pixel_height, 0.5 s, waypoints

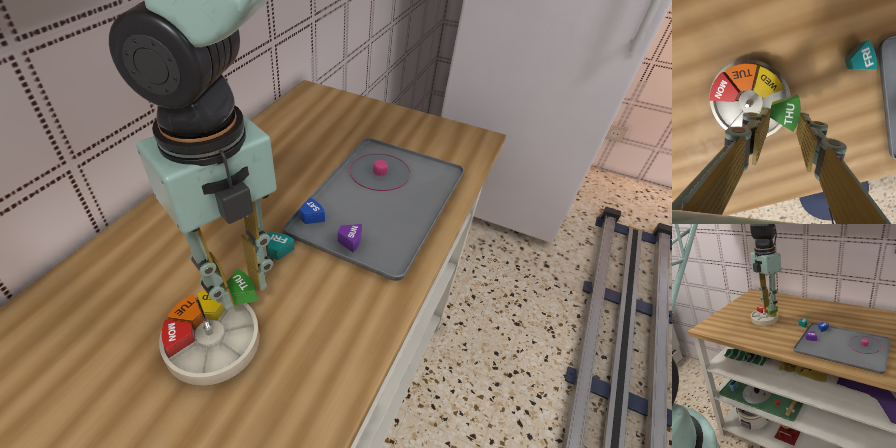R -131 500 403, 2 100 1, 79 -2 61, 40. Camera 611, 1 69 72, 100 -1 0

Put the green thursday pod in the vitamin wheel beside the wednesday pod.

R230286110498492503490
